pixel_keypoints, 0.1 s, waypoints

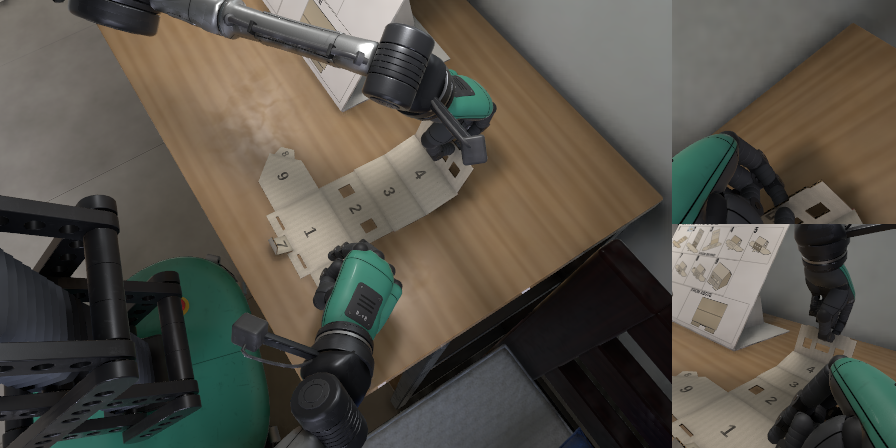R 0 42 670, -24 -20 95, 60 -80 -2, 0, tips 21 44 81, 18 48 124, 6 43 74, -10 40 66, -22 39 60. L 149 -96 710, -3 46 89, -84 47 -27, 0, tips 18 -38 106, 19 -52 108, 7 -45 63, -10 -43 55, -22 -42 50. Base. Camera 659, -3 -42 -91

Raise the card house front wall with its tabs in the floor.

R526595500494559500504540500t500500500i500499500m500500500r500499500l500500500 L635295498607394499619384499t501492496i501506496m500500500r500500500l501500500 B500500500
